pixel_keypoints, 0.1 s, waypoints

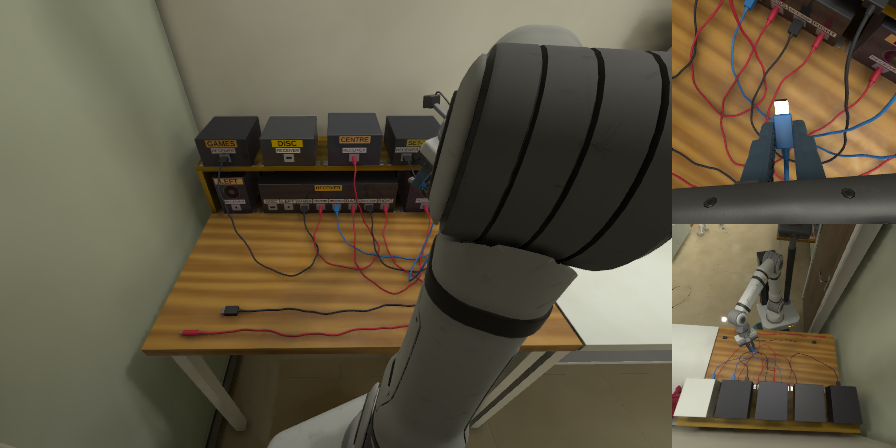R 193 -97 629, -23 50 84, 80 -39 45, 15. Base. Head -21 41. Camera 1359, 0 -76 -66

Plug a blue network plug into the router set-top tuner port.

R655369539619427546626424531 B499500500 E502501
